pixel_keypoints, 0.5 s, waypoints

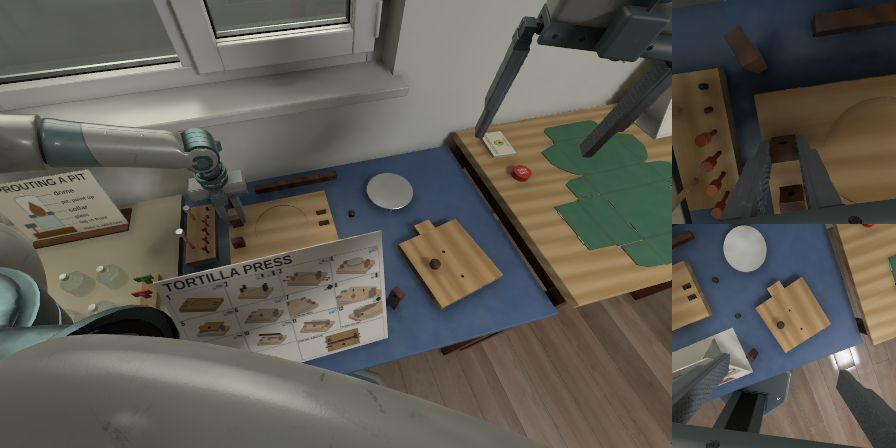R 272 -121 392, 0 54 84, 96 23 -15, 128. L -285 -14 813, 0 53 85, 97 -21 14, 29. Base. Head 16 57. Camera 741, 0 -54 -84

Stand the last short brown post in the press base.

R765226500641352500756382501 L386455509404492506396495511 B500500500 E499500
